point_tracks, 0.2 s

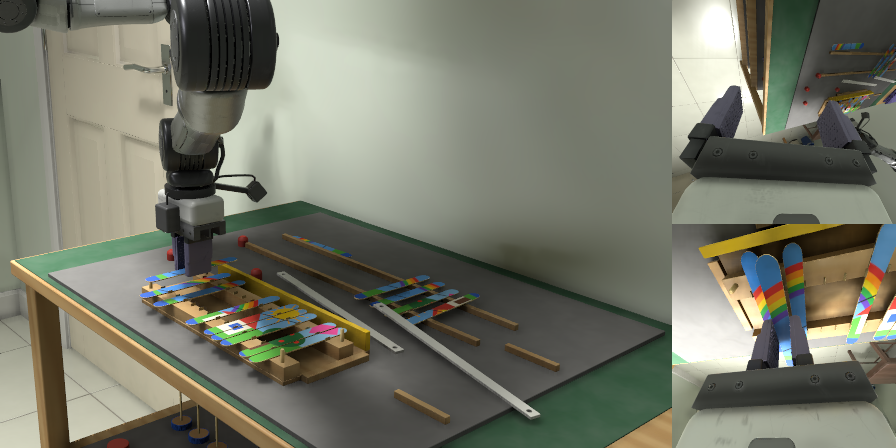R -203 56 1249, -1 96 29, 66 23 -72, 17. L -254 -256 1704, 24 97 -2, 58 -16 -80, 94. Base. Camera 492, 1 -96 -29
0: (188.8, 180.5, 1.214)
1: (184.9, 259.1, 1.262)
2: (199.0, 265.9, 1.235)
10: (189.3, 31.6, 1.707)
11: (217.9, 82.8, 1.659)
12: (190.7, 99.4, 1.750)
base: (0.000, 0.000, 0.000)

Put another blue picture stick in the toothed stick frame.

0: (189.4, 188.5, 1.217)
1: (186.0, 266.9, 1.264)
2: (198.9, 273.3, 1.240)
10: (189.3, 31.6, 1.707)
11: (218.0, 82.7, 1.659)
12: (190.8, 99.4, 1.750)
